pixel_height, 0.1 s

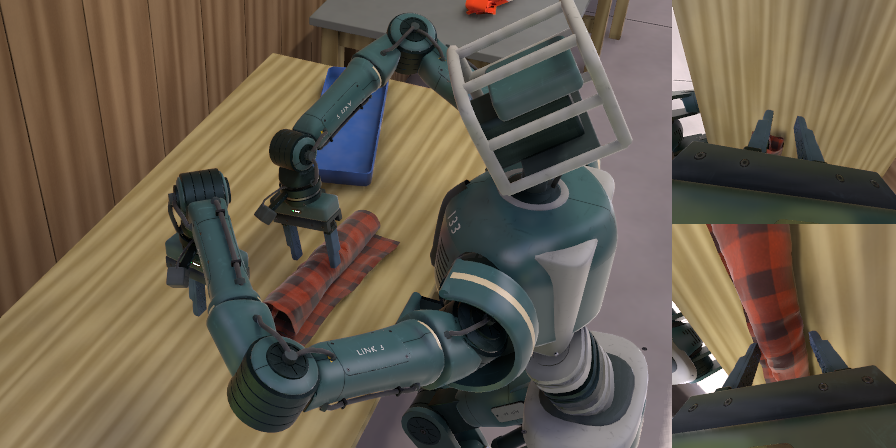R -15 1038 1227, 18 98 -10, -84 21 50, 68. L -162 928 969, -1 100 -1, -85 0 53, 30. Base. Camera 1093, 1 62 79, 100 -2 0

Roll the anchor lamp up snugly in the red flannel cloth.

R315262039489500482500 L210310164500500500500 B500500500
